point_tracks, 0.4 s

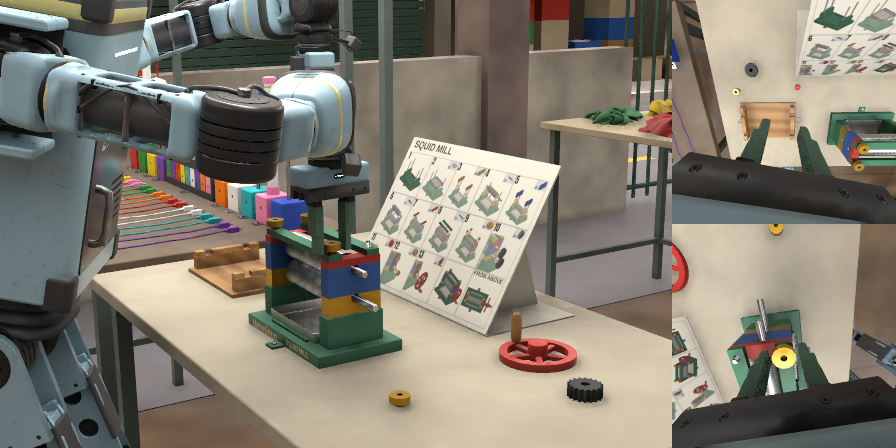R -7 30 1470, 2 97 23, -82 15 -56, 38. L -38 -208 1884, 2 97 22, 28 21 -94, 38. Base. Camera 544, -2 -97 -23
0: (328.7, 163.5, 1.443)
1: (346.2, 239.8, 1.486)
2: (314.3, 245.9, 1.454)
10: (313.7, 50.9, 1.858)
11: (319.0, 116.1, 1.857)
12: (311.2, 112.9, 1.911)
base: (0.000, 0.000, 0.000)

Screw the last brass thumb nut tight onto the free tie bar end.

0: (333.5, 139.3, 1.420)
1: (350.3, 217.3, 1.465)
2: (319.7, 223.5, 1.429)
10: (313.5, 50.8, 1.858)
11: (318.9, 116.0, 1.857)
12: (311.1, 112.7, 1.911)
